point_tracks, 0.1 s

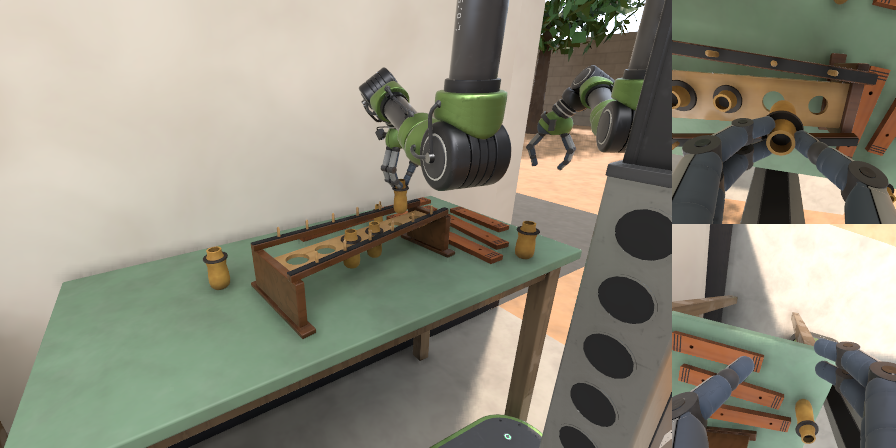R 654 -189 1095, 4 92 38, 75 22 -62, 55, tips 0 -36 145, 12 35 147, -12 36 147. L 169 -112 920, 5 92 38, 82 -26 51, 15, tips 0 16 145, 12 -17 147, -12 -16 146. Base. Camera 475, -4 -92 -38
0: (554.5, 121.5, 1.049)
1: (533.7, 160.3, 1.118)
2: (561.0, 163.1, 1.072)
3: (0.000, -0.036, 0.145)
4: (0.012, 0.035, 0.147)
5: (-0.012, 0.036, 0.147)
10: (401.2, 132.6, 0.875)
11: (405.2, 178.5, 0.929)
12: (395.4, 181.1, 0.911)
13: (0.000, 0.016, 0.145)
14: (0.012, -0.017, 0.147)
15: (-0.012, -0.016, 0.146)
base: (0.000, 0.000, 0.000)

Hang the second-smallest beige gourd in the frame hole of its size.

0: (554.5, 121.6, 1.049)
1: (533.5, 160.3, 1.119)
2: (561.1, 163.1, 1.072)
3: (0.000, -0.037, 0.145)
4: (0.012, 0.036, 0.147)
10: (396.7, 141.6, 0.876)
11: (398.6, 187.6, 0.926)
12: (393.0, 189.2, 0.916)
13: (0.000, 0.001, 0.139)
14: (0.012, -0.004, 0.142)
15: (-0.012, -0.003, 0.142)
